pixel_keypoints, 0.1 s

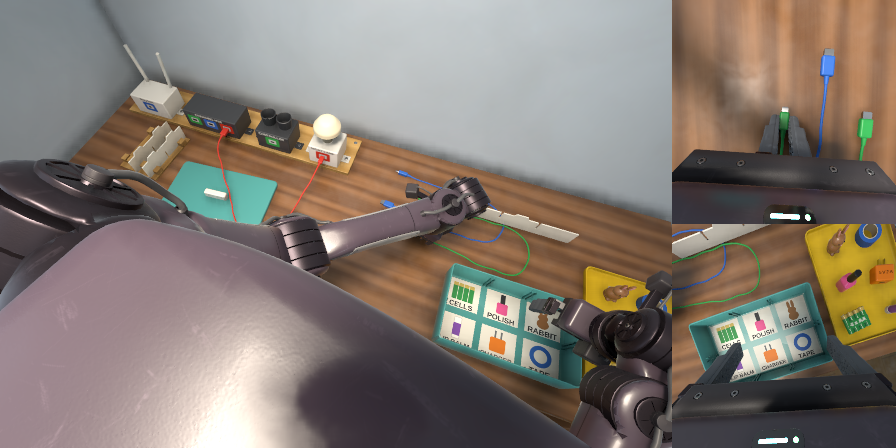R 401 174 563, 19 19 96, 83 50 -26, 110. L 188 15 822, -31 31 90, 44 -79 42, 12. Base. Head 34 62. Camera 747, 0 -47 -88

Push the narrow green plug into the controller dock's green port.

R775664500 L603471465575493467573503473 B500500500 E499500
